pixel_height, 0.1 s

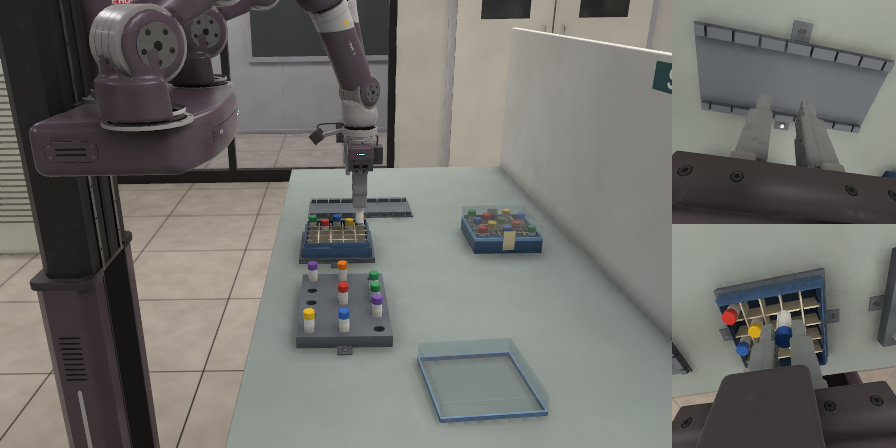R 43 393 1176, 0 100 -1, 1 -1 -100, 16. L 43 404 1453, -1 100 0, 100 1 0, 26. Base. Camera 510, -1 35 93, 100 1 0

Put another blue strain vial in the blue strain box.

R360197116501500500484 L354168105 B500500500
